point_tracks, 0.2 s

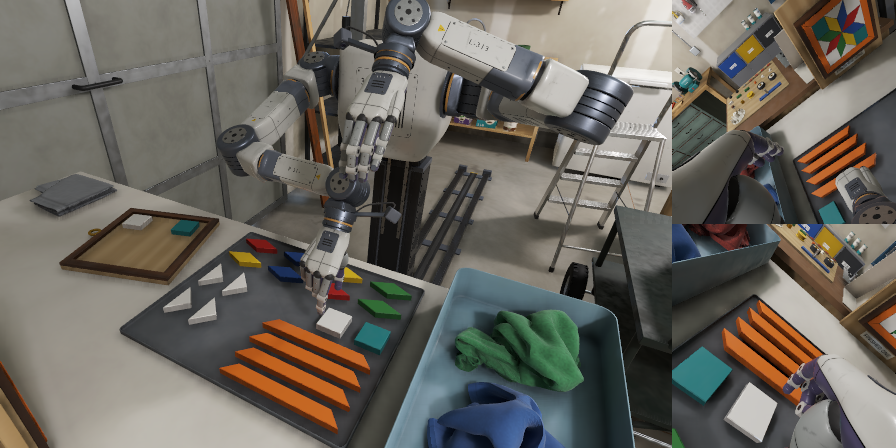R -12 145 803, -3 85 52, -42 46 -78, 42, tips 15 8 124, 15 86 126, 6 44 74, -10 41 66, -21 39 59. L 43 -106 660, -3 86 52, 45 -45 77, 96, tips 15 12 123, 21 -106 124, 4 -106 125, -13 -107 122, -28 -104 102. Base. Camera 608, 3 -86 -52
0: (330.2, 246.3, 0.741)
1: (335.5, 286.3, 0.828)
2: (322.0, 305.0, 0.779)
3: (0.015, 0.008, 0.124)
4: (0.015, 0.086, 0.126)
5: (0.006, 0.044, 0.074)
6: (-0.010, 0.041, 0.066)
7: (-0.021, 0.039, 0.059)
10: (366.2, 83.5, 0.598)
11: (374.4, 147.9, 0.705)
12: (346.1, 171.0, 0.616)
13: (0.015, 0.012, 0.123)
14: (0.021, -0.106, 0.124)
15: (0.004, -0.106, 0.125)
16: (-0.013, -0.107, 0.122)
17: (-0.028, -0.104, 0.102)
base: (0.000, 0.000, 0.000)

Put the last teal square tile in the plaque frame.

0: (354.7, 256.9, 0.719)
1: (358.2, 297.3, 0.805)
2: (345.0, 316.8, 0.757)
7: (-0.022, 0.040, 0.058)
10: (366.3, 83.2, 0.598)
11: (374.4, 147.7, 0.705)
12: (346.2, 170.7, 0.615)
